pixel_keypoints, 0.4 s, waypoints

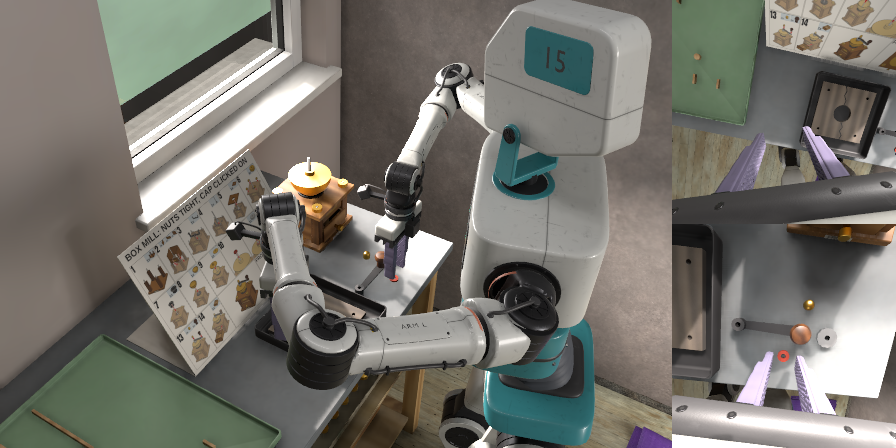R 137 101 1696, -1 76 65, 55 -54 63, 36. L -93 177 1359, 0 76 65, 19 -64 75, 61. Base. Camera 1215, 0 -76 -65

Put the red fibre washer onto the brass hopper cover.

R560517509 L446571500 B500500500
